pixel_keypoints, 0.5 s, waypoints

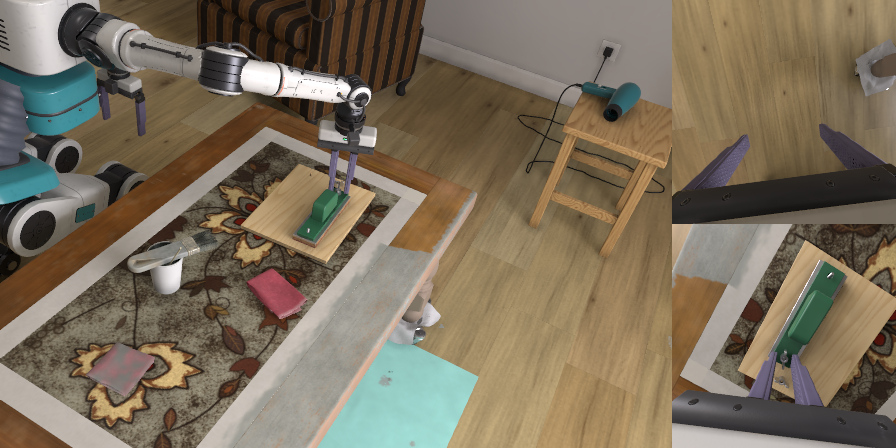R 8 -92 1583, -12 75 65, -99 -14 -2, 26. L -650 -309 2006, -12 75 65, 87 40 -29, 128. Base. Camera 1528, 12 -75 -65

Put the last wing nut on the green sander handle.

R510357507514418512493420503 L285297500 B500500500
